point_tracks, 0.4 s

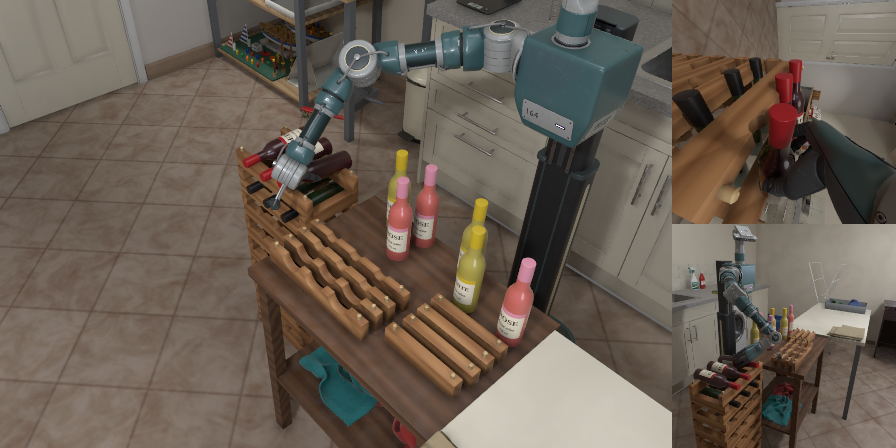R -73 -152 1775, 61 9 79, -65 -50 57, 50, tips 22 16 127, 28 83 126, 3 79 126, -13 56 114, -28 93 108. Base. Camera 1146, -1 -74 -67
0: (280.8, 162.7, 1.680)
1: (317.1, 175.5, 1.755)
2: (301.7, 164.3, 1.794)
3: (0.022, 0.016, 0.127)
4: (0.028, 0.083, 0.126)
5: (0.003, 0.079, 0.126)
6: (-0.013, 0.056, 0.114)
7: (-0.028, 0.093, 0.108)
base: (0.000, 0.000, 0.000)

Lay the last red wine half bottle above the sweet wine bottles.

0: (281.6, 166.8, 1.690)
1: (315.9, 178.4, 1.769)
2: (303.8, 169.6, 1.800)
3: (0.018, 0.050, 0.119)
4: (0.024, 0.066, 0.124)
5: (0.004, 0.068, 0.124)
6: (-0.013, 0.056, 0.115)
